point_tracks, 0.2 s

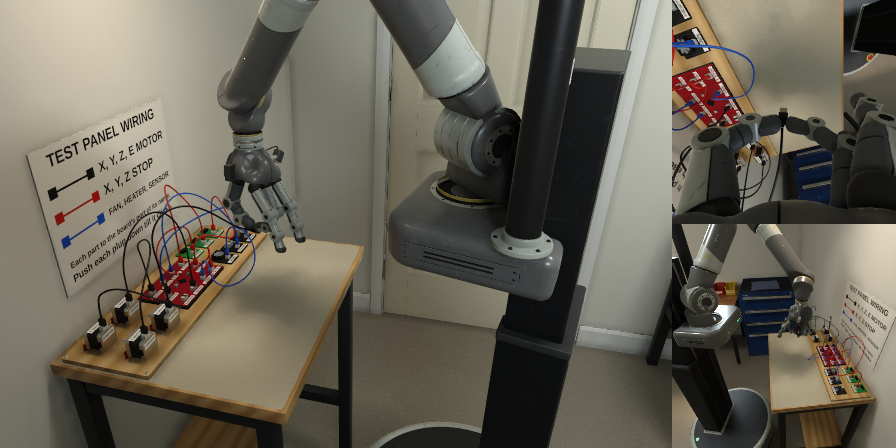R -169 10 1115, 2 93 37, 82 20 -54, 5, tips 0 -16 158, 30 95 176, 0 12 160, -30 94 176. Base. Camera 694, -1 -89 -45
0: (249.9, 172.6, 1.071)
1: (249.9, 226.7, 1.121)
2: (258.6, 229.1, 1.108)
3: (0.000, -0.016, 0.158)
4: (0.030, 0.095, 0.176)
5: (0.000, 0.012, 0.160)
6: (-0.030, 0.094, 0.176)
base: (0.000, 0.000, 0.000)

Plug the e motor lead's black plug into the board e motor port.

0: (236.1, 178.1, 1.070)
1: (231.7, 234.5, 1.105)
2: (239.0, 236.4, 1.095)
3: (0.000, -0.003, 0.151)
4: (0.030, 0.095, 0.177)
5: (0.000, -0.006, 0.149)
6: (-0.030, 0.095, 0.176)
